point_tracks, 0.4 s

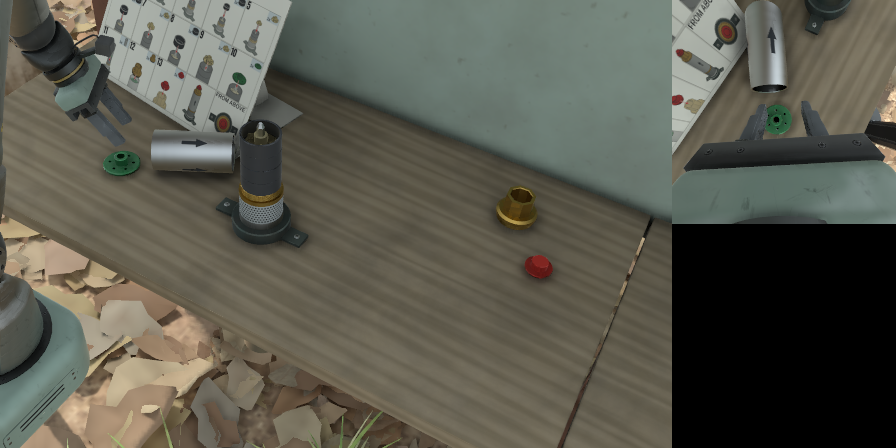R -369 -164 1350, 45 63 63, 0 71 -71, 48. Base. Camera 967, 6 -70 -71
0: (72.2, 74.0, 1.275)
1: (122.7, 114.7, 1.374)
2: (114.7, 139.4, 1.326)
base: (0.000, 0.000, 0.000)

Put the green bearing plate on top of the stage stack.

0: (51.2, 77.7, 1.303)
1: (101.6, 117.2, 1.403)
2: (93.4, 141.6, 1.355)
